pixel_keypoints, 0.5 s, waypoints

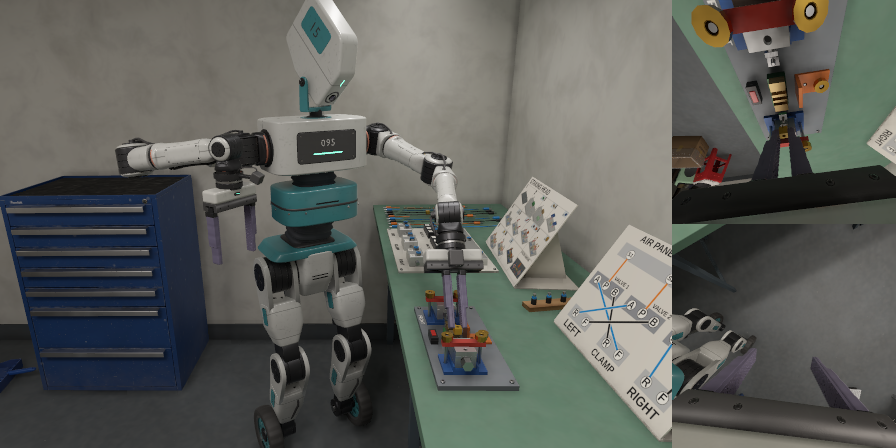R -251 70 1138, 1 96 29, -58 24 -78, 100. L 272 222 1028, 0 95 -31, 100 -1 -3, 15. Base. Camera 602, -2 -96 -29

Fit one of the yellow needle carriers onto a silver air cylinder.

R395471500416530500380551500 L615577507625655508614655508 B500500500
